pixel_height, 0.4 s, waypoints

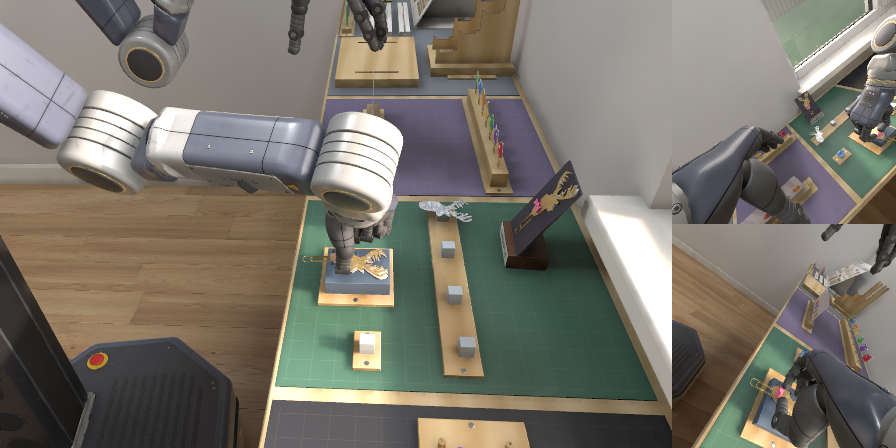R -3 451 495, -5 100 -1, 11 2 99, 4, tips 17 32 106, 19 58 107, 7 44 67, -10 41 59, -22 40 54. L -12 266 725, 8 98 -16, -95 13 28, 96, tips 15 12 123, 21 -106 124, 4 -106 125, -13 -107 122, -28 -104 102. Camera 475, -2 63 78, 100 3 0

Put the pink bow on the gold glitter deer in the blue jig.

R344258021500500500501t500499500i500501500m500500500r500500500l501500500 L333043208
